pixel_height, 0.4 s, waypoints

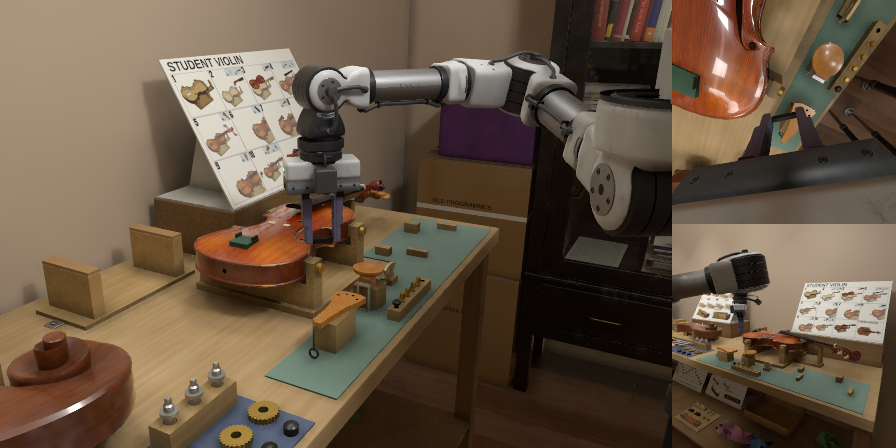R -21 327 898, 1 100 0, 98 -1 20, 33. Base. Camera 464, 0 33 95, 100 0 0

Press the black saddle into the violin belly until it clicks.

R252226148501552501467 B500500500
